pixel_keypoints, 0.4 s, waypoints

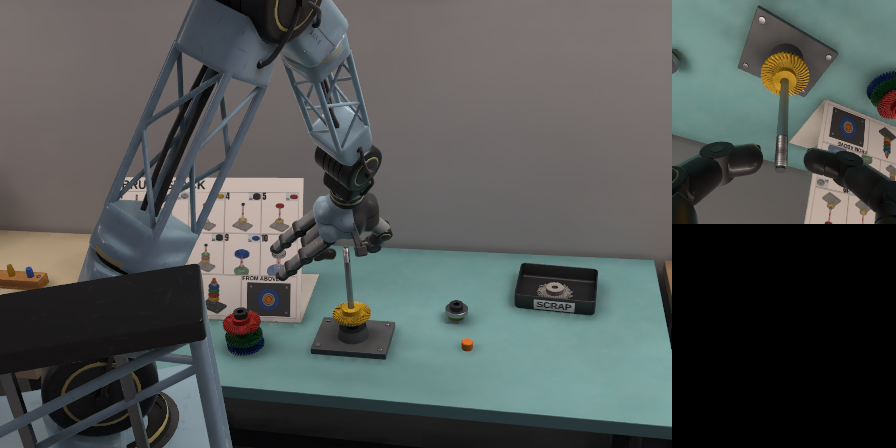R 17 55 1548, -1 59 81, -98 17 -13, 35, tips 0 -31 158, 30 124 157, 0 28 160, -30 125 157. Camera 975, -8 -88 -47

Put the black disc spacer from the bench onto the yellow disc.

R532429493543492489518499489t500501499i500500500m500499499r500500500
